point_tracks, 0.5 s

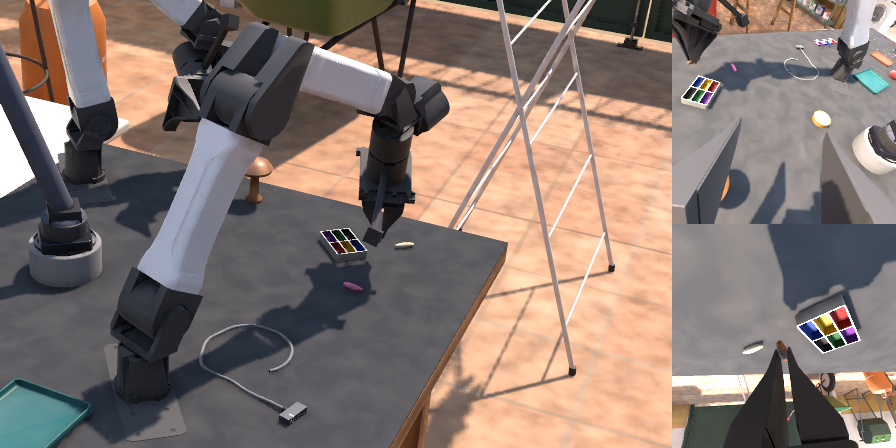R 64 11 1654, -6 56 83, -100 -7 -3, 7. L -173 -171 1713, 29 73 -62, -90 1 -43, 75. Camera 820, 7 -88 -46
0: (386.5, 182.5, 1.555)
1: (387.8, 230.9, 1.655)
2: (369.3, 229.6, 1.654)
10: (204.1, 61.0, 1.787)
11: (191.8, 110.2, 1.692)
12: (250.7, 112.5, 1.733)

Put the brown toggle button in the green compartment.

0: (364.7, 166.0, 1.590)
1: (355.0, 213.1, 1.690)
2: (340.0, 214.3, 1.683)
10: (204.1, 61.0, 1.787)
11: (191.8, 110.2, 1.693)
12: (250.7, 112.4, 1.733)
